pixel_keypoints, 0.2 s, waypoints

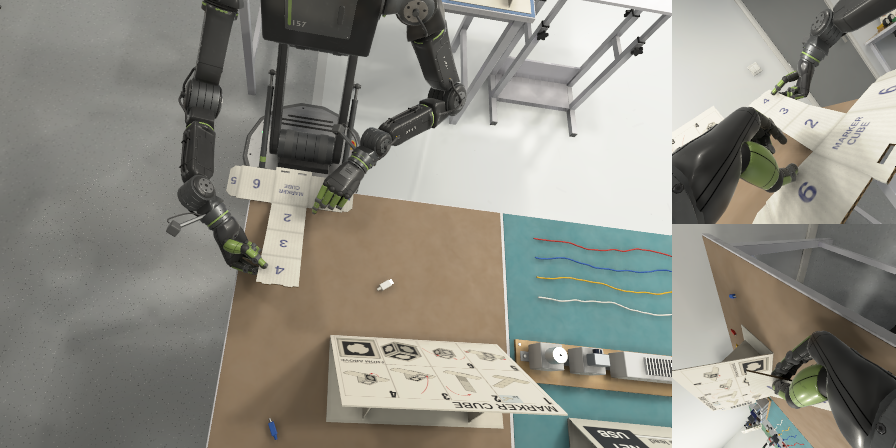R -167 98 1004, 86 43 -26, -16 73 67, 0, tips 16 36 124, 24 49 125, 6 51 125, -10 43 56, -22 42 51. L -41 -46 1164, -48 73 48, 38 -32 87, 18, tips 15 -25 124, 15 -73 125, 6 -43 74, -10 -40 66, -21 -39 59. Base. Camera 1101, 12 -35 -93

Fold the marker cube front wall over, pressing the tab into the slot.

R384515486427538480426550477t502513496i498494497m499493497r500499500l500500500 L506419503486469506479478500t500510501i500500500m500500500r500500500l501500500 B500500500
